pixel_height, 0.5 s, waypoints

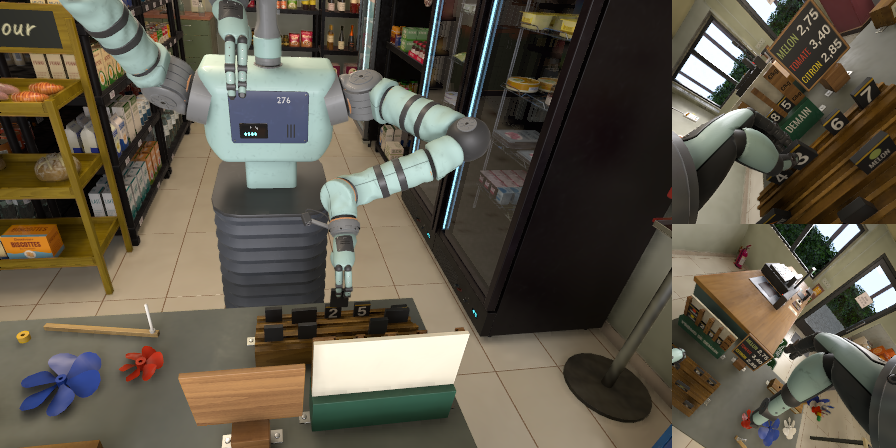R -140 161 657, 0 100 0, 14 0 -99, 81, tips 13 -10 103, 18 89 104, 3 90 105. L 40 564 642, 3 98 -20, -14 20 97, 6, tips 13 -30 104, 18 -47 105, 3 -49 105. Base. Camera 701, 3 53 85, 100 -5 0

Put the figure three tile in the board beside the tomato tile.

R239082540500500500500 L373284217500500500494t501491497i500506498m500502499 B500500500
